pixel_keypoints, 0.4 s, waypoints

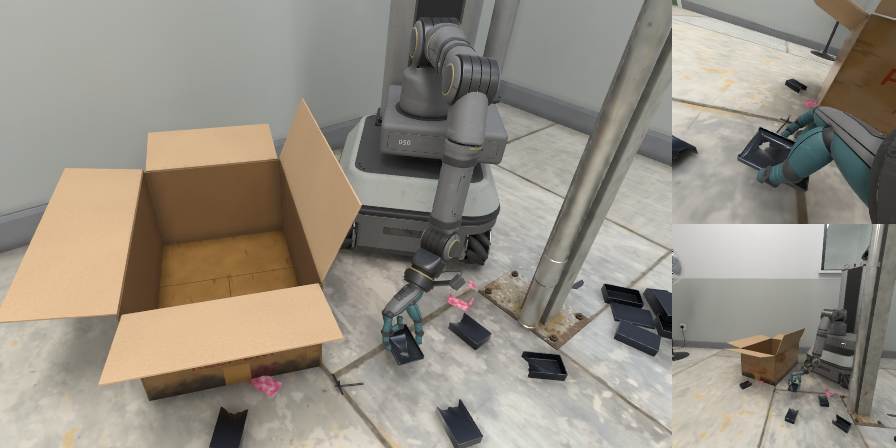R 133 238 884, 10 98 14, -96 13 -26, 36, tips 14 4 105, 12 69 105, 5 38 53. Camera 784, 3 -81 -59

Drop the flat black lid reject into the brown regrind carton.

R561583484574667484556674486t502511499i501490499m500500500
